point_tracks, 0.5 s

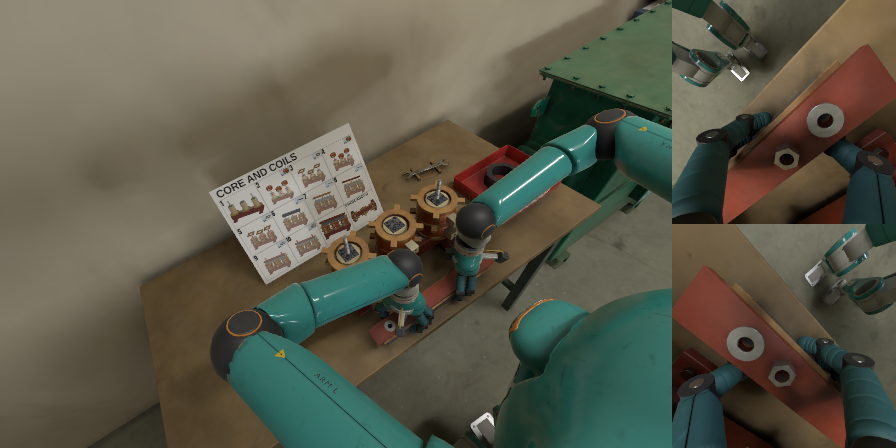R 318 144 777, 18 64 75, -16 77 -62, 51, tips 0 -35 145, 12 23 146, -12 43 146. L 164 236 734, 17 66 73, -94 -11 32, 57, tips 0 42 146, 12 -22 147, -12 -44 147. Base. Camera 755, -16 -62 -77
0: (466.1, 252.8, 0.688)
1: (458.4, 267.4, 0.799)
2: (461.0, 292.0, 0.755)
3: (0.000, -0.035, 0.145)
4: (0.012, 0.023, 0.146)
5: (-0.012, 0.043, 0.146)
10: (402.6, 297.0, 0.646)
11: (387.2, 317.7, 0.746)
12: (419.7, 324.3, 0.722)
13: (0.000, 0.042, 0.146)
14: (0.012, -0.022, 0.147)
15: (-0.012, -0.044, 0.147)
base: (0.000, 0.000, 0.000)

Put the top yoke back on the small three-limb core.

0: (466.1, 252.7, 0.688)
1: (459.0, 270.1, 0.794)
2: (460.4, 289.0, 0.761)
3: (0.000, 0.002, 0.131)
4: (0.012, -0.004, 0.135)
5: (-0.012, 0.014, 0.140)
10: (402.5, 297.1, 0.647)
11: (391.5, 318.9, 0.743)
12: (414.9, 323.1, 0.726)
13: (0.000, 0.002, 0.133)
14: (0.012, 0.008, 0.134)
15: (-0.012, -0.011, 0.140)
